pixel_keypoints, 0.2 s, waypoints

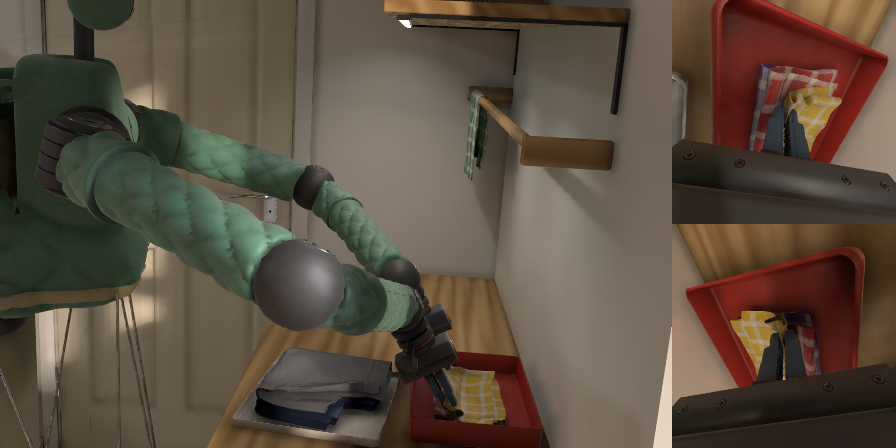R 214 338 1521, 46 87 17, -89 43 18, 5. L 227 298 1686, 46 87 17, 88 -43 -18, 4. Base. Camera 1529, 5 -97 -23

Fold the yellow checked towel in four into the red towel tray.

R583680500620753499600765500 L580634499614701498597712500 B500500500
